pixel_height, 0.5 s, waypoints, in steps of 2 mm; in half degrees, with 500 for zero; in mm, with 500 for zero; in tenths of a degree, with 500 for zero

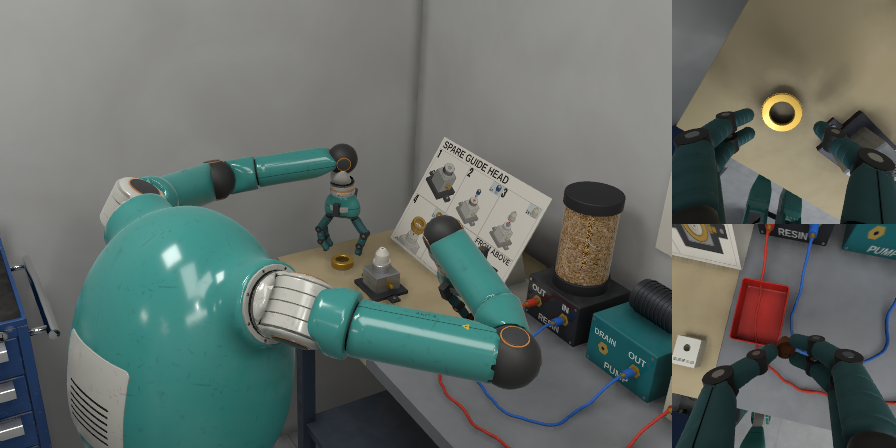R 270 876 1331, 32 91 28, 68 -1 -73, 11, tips 0 -15 145, 12 14 146, -12 13 146. L 25 953 1753, 2 100 1, 91 -1 -42, 65, tips 0 42 145, 12 -41 146, -12 -41 146. Base. Camera 1868, 0 45 89, 100 -1 0

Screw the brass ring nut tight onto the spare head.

R469314496500500500489t500517493i500484493m500489496 L341247454499498501501t500500500i500500500m500500500 B500500500
